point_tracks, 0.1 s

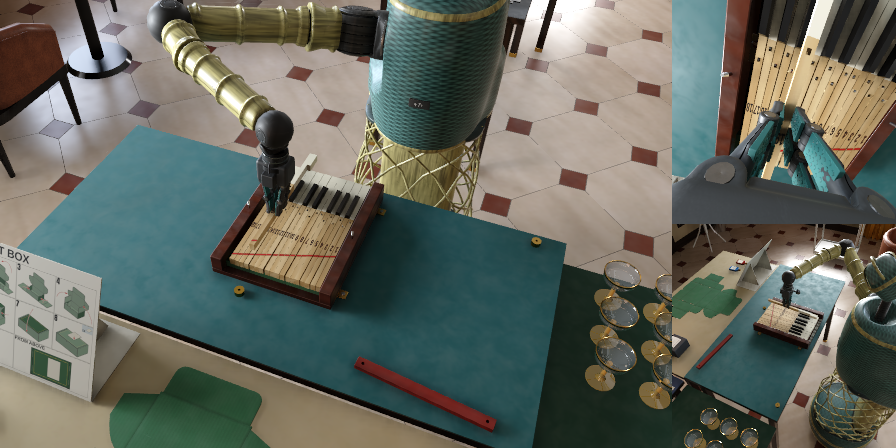R -150 -51 1566, -4 71 70, 93 28 -22, 11. Base. Camera 2050, 2 -68 -73
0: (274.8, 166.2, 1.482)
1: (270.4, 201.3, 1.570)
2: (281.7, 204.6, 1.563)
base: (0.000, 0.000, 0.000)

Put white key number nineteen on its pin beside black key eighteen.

0: (256.0, 163.6, 1.500)
1: (254.3, 198.8, 1.587)
2: (261.4, 200.9, 1.582)
